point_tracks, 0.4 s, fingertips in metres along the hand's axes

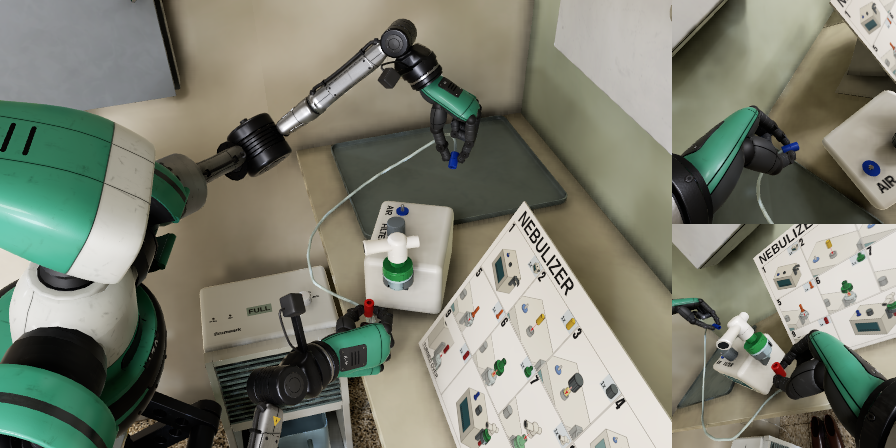R 49 133 1032, 10 -30 95, 99 2 -10, 2, tips 16 35 124, 16 59 125, 7 45 63, -10 43 56, -22 42 51. L 207 -121 1192, 7 81 58, -91 -18 37, 3, tips 17 -34 125, 16 -58 126, 6 -45 64, -10 -42 57, -22 -42 51. Base. Camera 867, -7 -77 -64
0: (362.4, 349.1, 0.918)
1: (360.1, 310.7, 1.033)
2: (375.0, 311.2, 1.031)
3 thumb: (0.016, 0.035, 0.124)
4 index: (0.016, 0.059, 0.125)
5 middle: (0.007, 0.045, 0.063)
6 ring: (-0.010, 0.043, 0.056)
7 little: (-0.022, 0.042, 0.051)
10: (455.8, 89.6, 1.123)
11: (447.3, 152.5, 1.196)
12: (460.1, 154.4, 1.188)
13 thumb: (0.017, -0.034, 0.125)
14 index: (0.016, -0.058, 0.126)
15 middle: (0.006, -0.045, 0.064)
16 ring: (-0.010, -0.042, 0.057)
17 little: (-0.022, -0.042, 0.051)
base: (0.000, 0.000, 0.000)

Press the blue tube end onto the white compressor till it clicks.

0: (362.3, 349.0, 0.918)
1: (360.9, 310.7, 1.033)
2: (374.1, 311.2, 1.031)
3 thumb: (0.016, 0.048, 0.120)
4 index: (0.018, 0.045, 0.119)
7 little: (-0.021, 0.042, 0.051)
10: (448.5, 92.3, 1.114)
11: (444.0, 154.2, 1.191)
12: (454.7, 156.3, 1.181)
13 thumb: (0.017, -0.043, 0.122)
14 index: (0.017, -0.050, 0.123)
17 little: (-0.021, -0.042, 0.051)
